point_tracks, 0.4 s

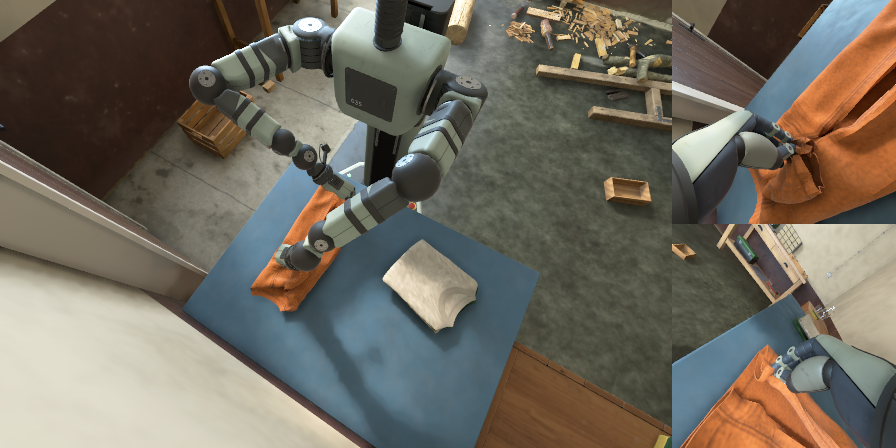R 38 -76 985, 22 47 86, 83 38 -42, 0, tips 13 43 101, 20 47 106, 7 47 107, -11 39 103. L -113 105 903, 20 43 88, 88 32 -35, 0, tips 16 -41 102, 19 -51 107, 3 -40 103, -11 -39 103. Base. Camera 1748, -5 -37 -93
0: (339.4, 175.9, 0.882)
1: (344.6, 197.6, 0.989)
2: (350.0, 199.8, 0.981)
3: (0.013, 0.043, 0.101)
4: (0.020, 0.047, 0.106)
5: (0.007, 0.047, 0.107)
6: (-0.011, 0.039, 0.103)
10: (281.0, 244.2, 0.797)
11: (298.5, 261.0, 0.900)
12: (292.7, 258.5, 0.907)
13: (0.016, -0.041, 0.102)
14: (0.019, -0.051, 0.107)
15: (0.003, -0.040, 0.103)
16: (-0.011, -0.039, 0.103)
base: (0.000, 0.000, 0.000)

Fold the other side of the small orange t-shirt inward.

0: (339.0, 177.0, 0.889)
1: (344.1, 198.4, 0.996)
2: (349.5, 200.6, 0.988)
3: (0.018, 0.070, 0.083)
4: (0.016, 0.023, 0.094)
5: (0.004, 0.032, 0.099)
10: (281.5, 245.5, 0.810)
11: (298.7, 262.0, 0.912)
12: (293.0, 259.5, 0.919)
13: (0.018, -0.069, 0.082)
14: (0.016, -0.022, 0.093)
15: (0.004, -0.033, 0.099)
